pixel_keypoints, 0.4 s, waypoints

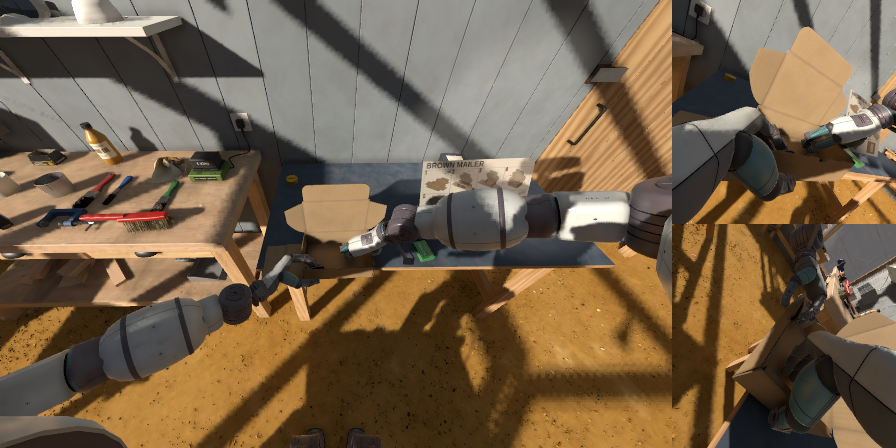R 95 110 821, 8 35 93, -99 11 4, 59, tips 21 17 153, 28 97 154, 6 96 155. L -73 167 753, 88 25 41, 5 81 -59, 28, tips 22 -34 153, 31 -83 154, 6 -82 154. Base. Head 0 49. Camera 1518, 0 -66 -75

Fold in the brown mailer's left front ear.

R526534517535545513517548515t500502500i502503501m500499500 L421565488458585485458561493t500502500i499499500m500498500 B500500500 E501500
